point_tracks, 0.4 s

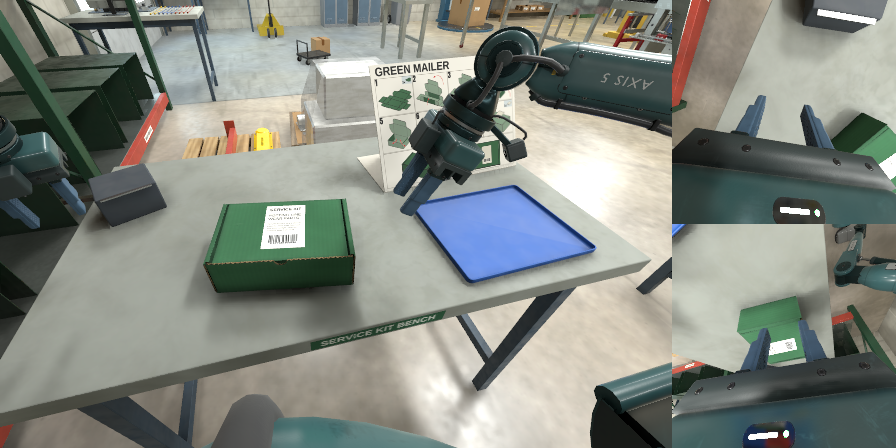R 109 -42 462, -42 70 58, 6 66 -75, 40. L -439 -18 462, -10 60 79, 85 -36 38, 50. Base. Camera 1250, 0 -75 -66
0: (455.2, 128.3, 0.392)
1: (400.7, 185.5, 0.485)
2: (409.7, 208.4, 0.440)
10: (-8.9, 150.0, 0.368)
11: (80.2, 203.9, 0.476)
12: (25.8, 219.4, 0.449)
base: (0.000, 0.000, 0.000)

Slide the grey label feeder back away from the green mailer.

done
